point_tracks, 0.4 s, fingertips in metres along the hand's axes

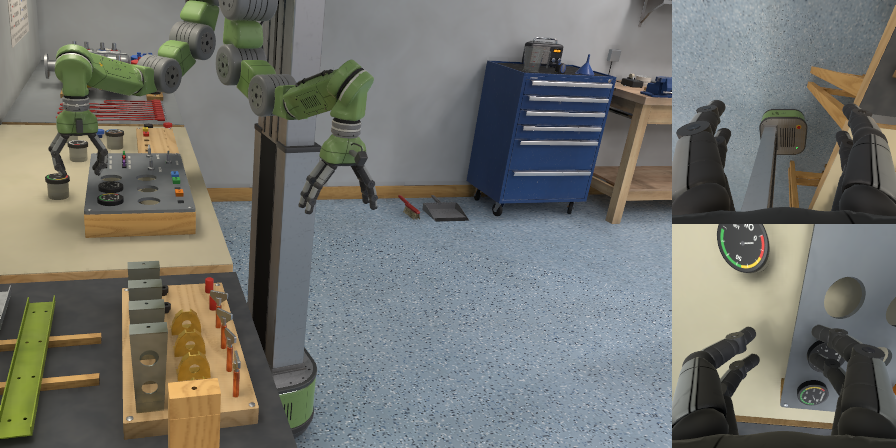R -633 -137 1627, -9 93 36, 89 -9 44, 62, tips 18 -39 146, 18 39 146, -18 39 146, -18 -39 147. L 6 -45 1397, -9 92 37, -91 7 -40, 126, tips 18 74 147, 18 -74 147, -18 -74 147, -18 74 147. Base. Camera 647, 9 -92 -37
0: (76.1, 119.8, 1.583)
1: (60.9, 168.5, 1.609)
2: (96.2, 166.8, 1.645)
3 thumb: (0.018, -0.039, 0.146)
4 index: (0.018, 0.039, 0.146)
5 middle: (-0.018, 0.039, 0.146)
6 ring: (-0.018, -0.039, 0.147)
10: (343.1, 147.3, 1.352)
11: (305.6, 204.0, 1.368)
12: (368.5, 200.0, 1.426)
13 thumb: (0.018, 0.074, 0.147)
14 index: (0.018, -0.074, 0.147)
15 middle: (-0.018, -0.074, 0.147)
16 ring: (-0.018, 0.074, 0.147)
base: (0.000, 0.000, 0.000)

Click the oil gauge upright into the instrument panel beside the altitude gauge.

0: (56.5, 114.4, 1.642)
1: (42.2, 161.3, 1.669)
2: (76.7, 159.8, 1.705)
10: (343.2, 147.4, 1.352)
11: (305.7, 204.1, 1.368)
12: (368.6, 200.0, 1.426)
